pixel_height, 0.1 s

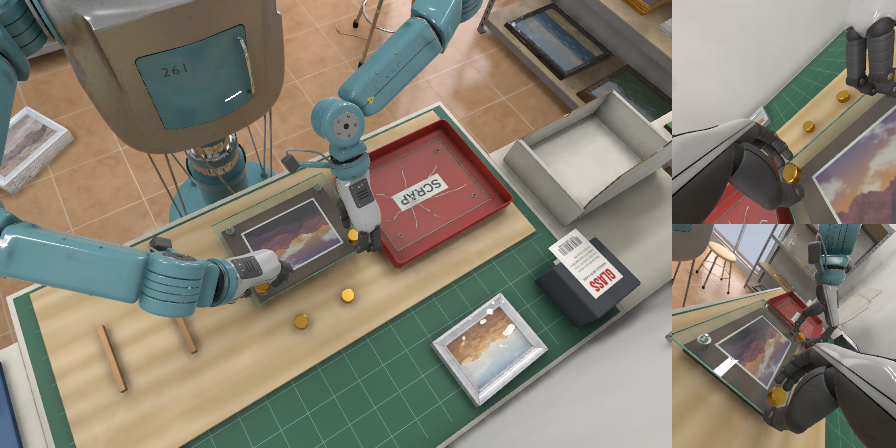R -86 702 231, -1 100 0, 86 1 51, 34, tips 15 22 125, 24 72 126, 6 71 125. L 78 702 332, 0 100 0, -54 0 84, 34, tips 15 -22 124, 24 -71 125, 6 -72 125. Base. Camera 768, 6 89 45, 100 -6 0

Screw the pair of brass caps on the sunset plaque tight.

R259284066500450500501t500500500i500501500m500500501 L353233066500448500499t500500500i500500500m500499500 B500500500
